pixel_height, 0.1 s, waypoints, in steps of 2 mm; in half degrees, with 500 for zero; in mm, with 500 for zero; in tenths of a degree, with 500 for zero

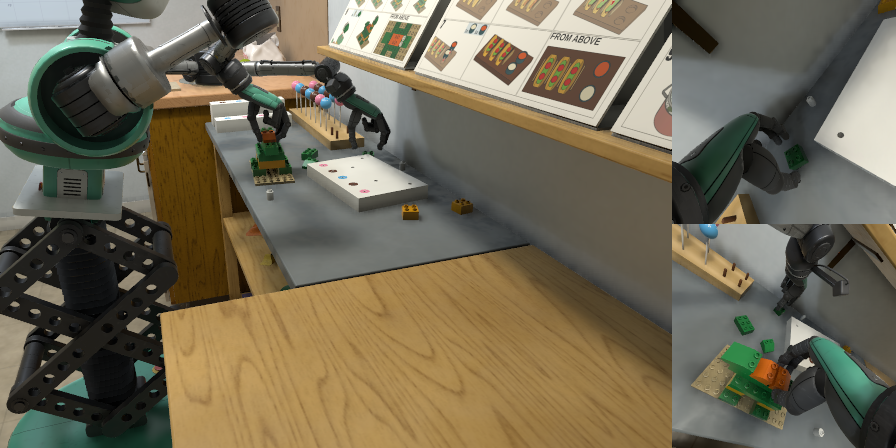R -169 348 1332, 1 100 2, 98 -1 20, 25, tips 14 25 124, 25 64 125, 6 66 124, -10 42 56, -22 42 51. L 79 402 1440, 0 100 -1, -100 0 5, 52, tips 15 -13 125, 24 -81 126, 6 -80 126, -10 -40 66, -21 -39 59. Base. Camera 1267, -1 40 91, 100 1 0

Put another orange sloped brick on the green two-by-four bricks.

R268132463500500501486t505539484i496479492m499482492r500500500l501499501 L367143432500500500501t500500500i500500500m500499500r500500499l500500500 B500501500
